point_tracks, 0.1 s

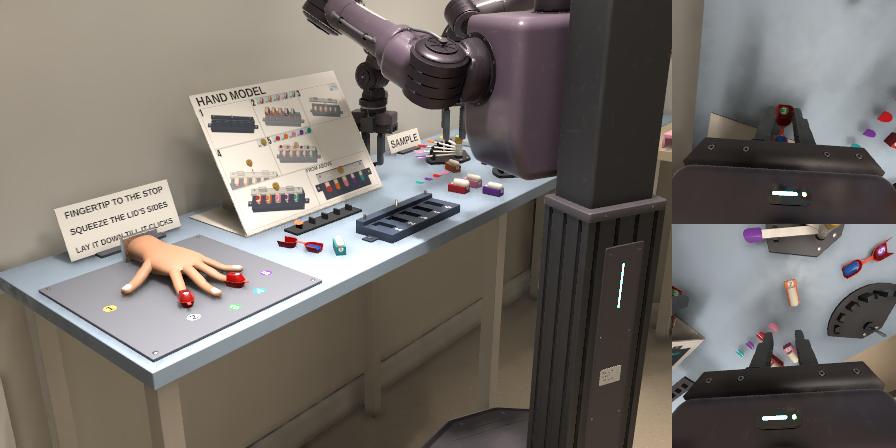R 288 -218 1691, 3 94 35, 97 -11 21, 31. L 94 -161 1735, 3 94 35, 91 12 -39, 24. Base. Camera 493, -3 -94 -34
0: (454.8, 83.8, 1.649)
1: (443.4, 134.3, 1.686)
2: (463.1, 132.7, 1.696)
10: (372.2, 110.6, 1.693)
11: (381.0, 159.1, 1.726)
12: (364.4, 157.7, 1.743)
base: (0.000, 0.000, 0.000)

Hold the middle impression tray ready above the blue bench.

0: (454.8, 83.8, 1.649)
1: (443.5, 134.3, 1.686)
2: (463.1, 132.6, 1.696)
10: (372.3, 97.0, 1.682)
11: (380.4, 146.1, 1.715)
12: (365.0, 144.9, 1.731)
